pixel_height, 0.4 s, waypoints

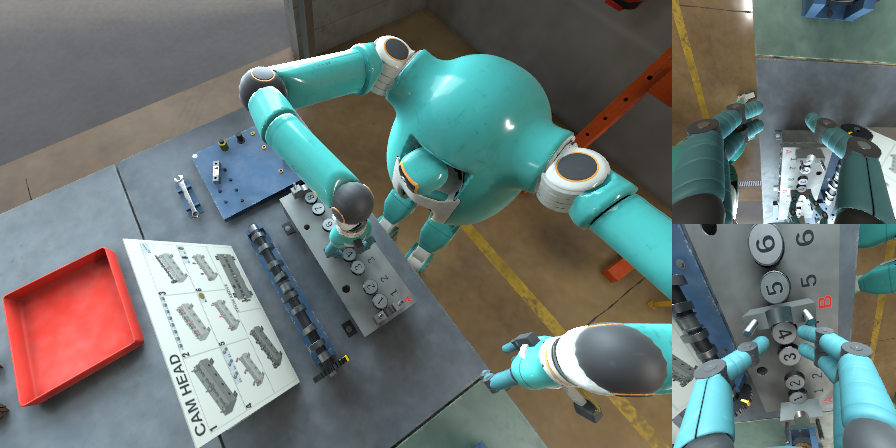R 25 687 243, 0 100 0, 91 -1 40, 32, tips 0 -25 146, 12 23 147, -12 24 147. L 287 591 -6, -5 100 -4, -85 -6 -53, 46, tips 0 33 146, 12 -31 147, -12 -31 147. Base. Camera 822, -1 91 41, 100 1 0

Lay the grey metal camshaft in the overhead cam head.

R339239194495544506515t500493500i500508500m500507499 L432344224493500514501t500500500i500500500m500500500
